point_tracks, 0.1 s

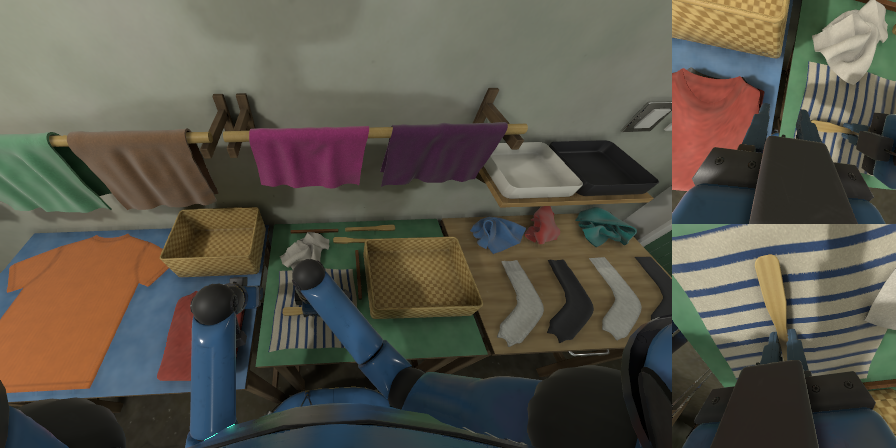R -63 255 774, 0 61 79, -5 -79 61, 13. L -232 190 702, -3 18 98, 100 -3 3, 40. Base. Head -3 52. Camera 1565, 0 -62 -78
0: (310.9, 292.2, 0.679)
1: (313.8, 313.7, 0.764)
2: (313.9, 302.8, 0.784)
10: (233.7, 297.3, 0.584)
11: (260.7, 292.3, 0.703)
12: (238.4, 293.2, 0.701)
base: (0.000, 0.000, 0.000)
head: (-0.053, 0.900)

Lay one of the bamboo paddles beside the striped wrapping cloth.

0: (311.4, 292.2, 0.682)
1: (314.2, 311.8, 0.770)
2: (314.2, 305.2, 0.783)
